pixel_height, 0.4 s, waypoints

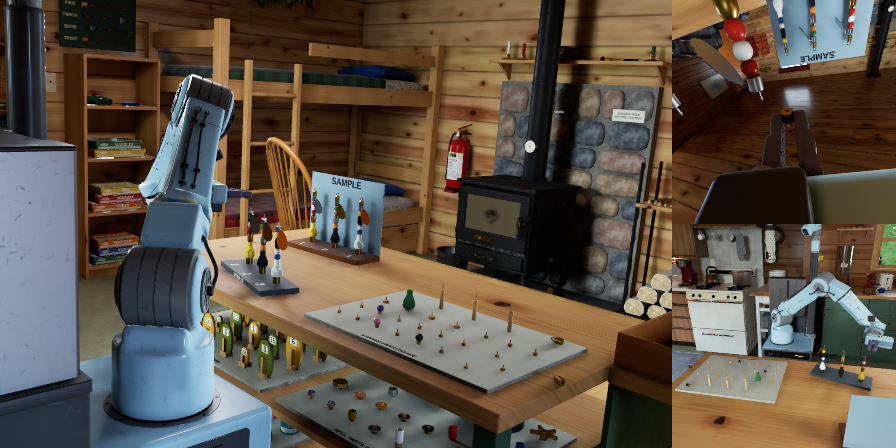R -194 255 1614, 89 6 45, -45 1 89, 11. Base. Camera 432, 1 19 98, 100 -6 0

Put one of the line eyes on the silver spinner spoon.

R247198168500500499489 B500500500
